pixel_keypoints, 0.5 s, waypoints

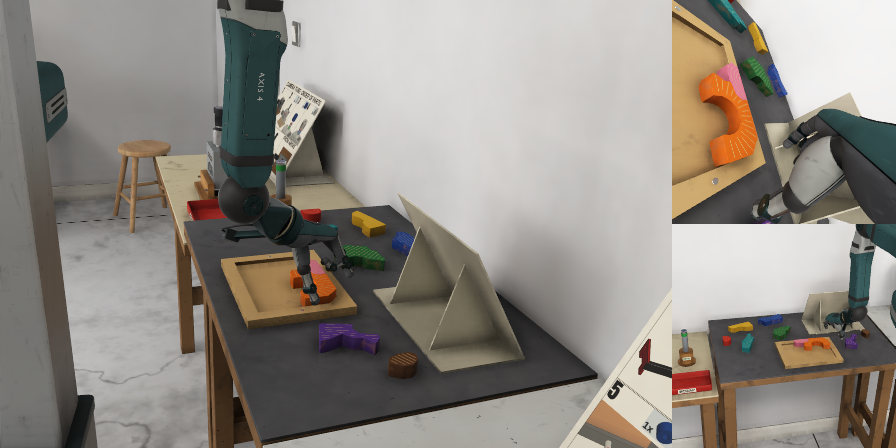R -7 101 1090, 33 90 27, 63 -43 65, 52, tips 15 1 125, 15 92 126, 6 43 74. Base. Camera 557, 4 -93 -36

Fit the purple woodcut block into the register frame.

R462540470497642436514615448t500500500i500500500m500500500 B500500500
